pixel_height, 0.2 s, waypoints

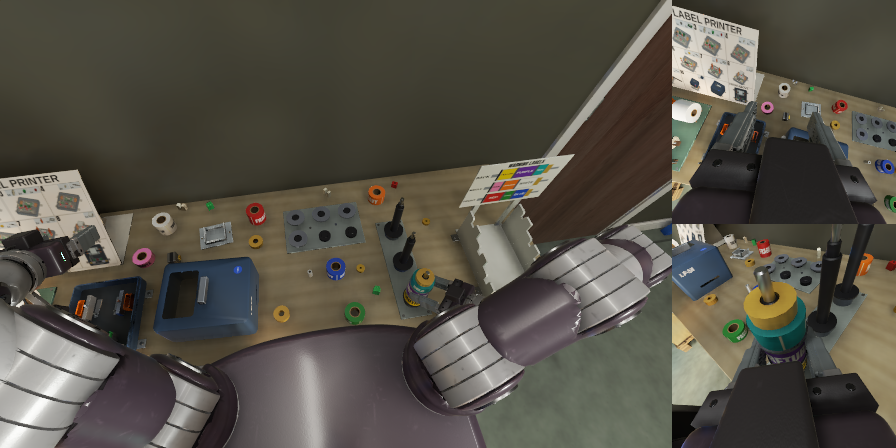R 221 800 308, -73 42 53, 59 0 81, 54. L -498 525 298, -20 61 76, 97 0 26, 72. Base. Camera 902, 0 85 53, 100 0 0

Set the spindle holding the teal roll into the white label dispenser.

R422284120500500501491 L067238377500500500500 B500500500
